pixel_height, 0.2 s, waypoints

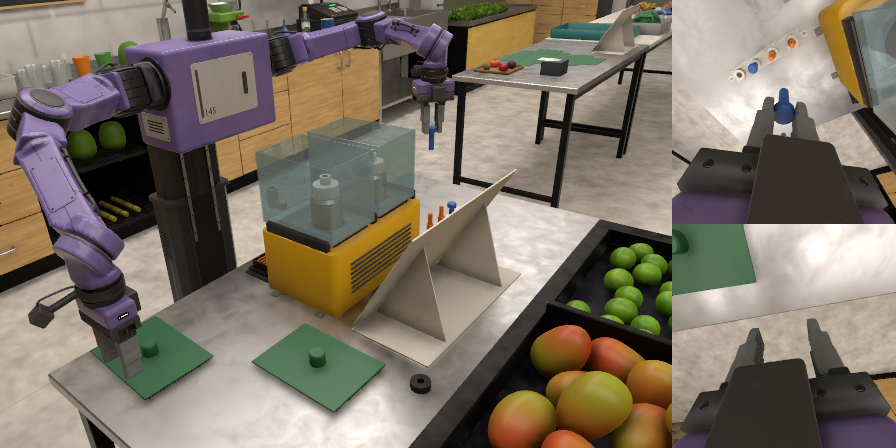R -370 572 681, 0 100 0, 77 -1 -63, 54. L 230 420 1365, 0 100 -1, -98 0 -18, 24. Base. Camera 718, -2 45 89, 100 4 0

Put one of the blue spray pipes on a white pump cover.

R121359146499500499500 L410097391500500501476 B499500500
